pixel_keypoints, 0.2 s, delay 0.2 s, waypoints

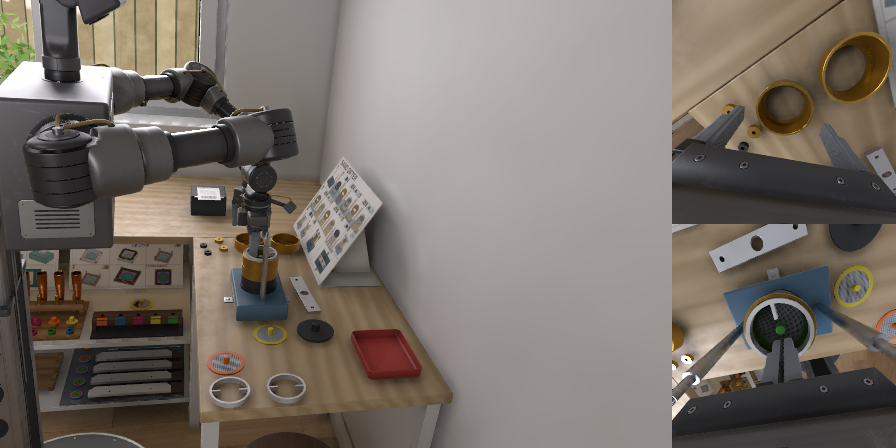R -212 70 1432, -13 91 39, 24 41 -88, 3. L -267 10 1737, -12 91 38, 86 29 -43, 105. Base. Camera 1556, 13 -91 -39

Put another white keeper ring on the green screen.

R420481504416543501417547506 L416449500430512500398495500 B500500500
